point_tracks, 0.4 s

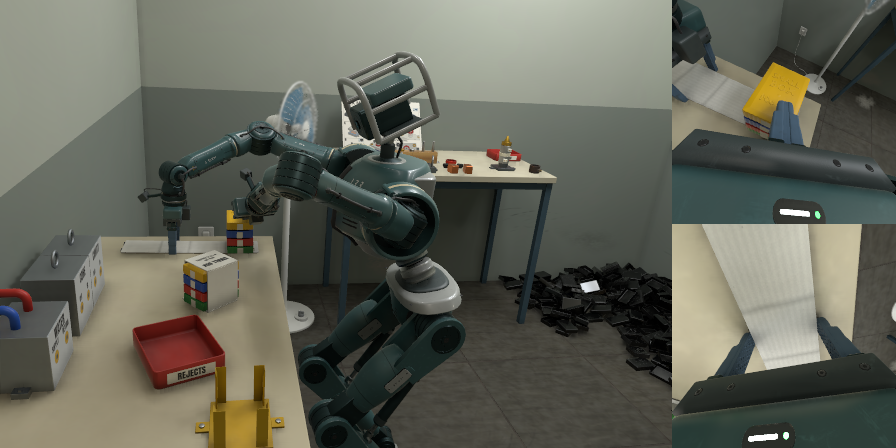R -464 56 1593, -9 94 34, -17 -35 92, 87. L -253 -24 1563, -38 22 90, 91 -10 41, 0. Base. Camera 641, 6 -94 -34
0: (172.7, 202.9, 1.553)
1: (171.4, 250.0, 1.544)
2: (175.0, 235.8, 1.643)
10: (255.6, 203.7, 1.455)
11: (248.4, 214.1, 1.567)
12: (241.4, 214.7, 1.559)
base: (0.000, 0.000, 0.000)

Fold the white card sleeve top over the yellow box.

0: (190.6, 185.2, 1.545)
1: (176.8, 230.4, 1.529)
2: (180.1, 217.6, 1.626)
10: (255.6, 205.3, 1.457)
11: (248.5, 216.1, 1.569)
12: (241.6, 216.8, 1.561)
